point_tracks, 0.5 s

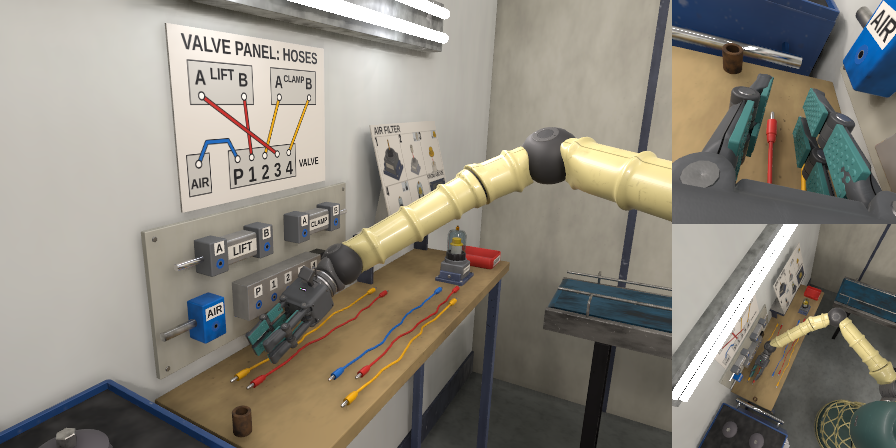R -125 215 848, -59 57 -57, -76 -16 63, 32. Camera 485, 0 -97 -24
0: (307.4, 298.2, 0.917)
1: (275.4, 346.6, 0.832)
2: (256.2, 337.5, 0.865)

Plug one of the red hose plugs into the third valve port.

0: (304.2, 311.5, 0.916)
1: (271.1, 361.1, 0.834)
2: (254.9, 353.0, 0.860)
